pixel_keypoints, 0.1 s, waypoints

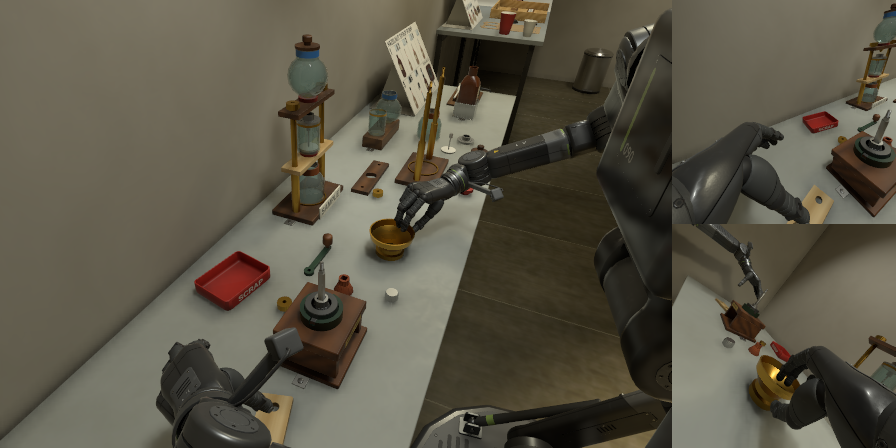R 170 7 1017, -53 82 23, -69 -25 -68, 28, tips 15 26 125, 24 69 126, 6 69 125, -10 40 66, -22 39 60. L -134 195 557, 18 37 91, 80 49 -35, 96, tips 15 12 123, 21 -106 124, 4 -106 125, -13 -107 122, -28 -104 102. Base. Camera 650, 2 -81 -58

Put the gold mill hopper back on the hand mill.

R601439501576507498566500503t500502500i500497500m500499500r500499500l500500500 L349717499428768500364685500 B500500500
